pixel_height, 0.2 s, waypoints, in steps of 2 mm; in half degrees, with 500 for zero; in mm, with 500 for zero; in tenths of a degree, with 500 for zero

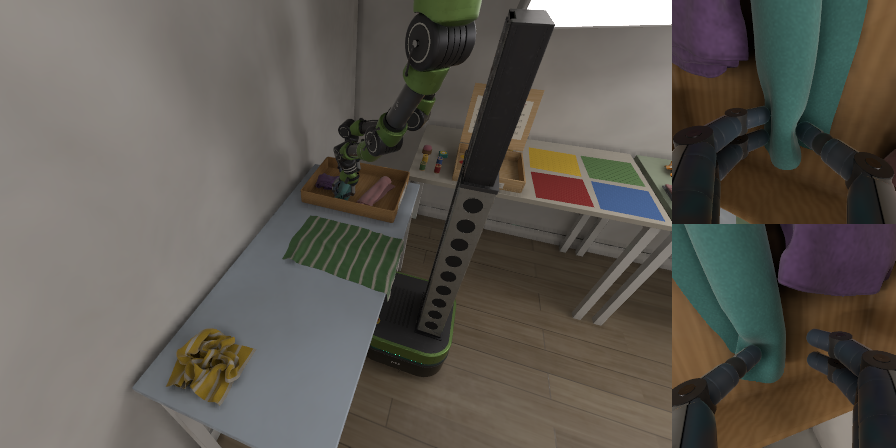R 54 909 1460, -29 95 11, -89 -31 34, 41, tips 0 -30 146, 12 29 147, -12 28 147. L 21 923 1273, -34 93 13, 87 36 -34, 23, tips 0 19 144, 12 -21 145, -12 -20 146. Base. Camera 1760, 0 66 75, 100 0 0

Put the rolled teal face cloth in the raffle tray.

R346170425500500500501t500499500i500499500m500500500 L339193419504500510477t500488496i500511497m500511497 B500500500
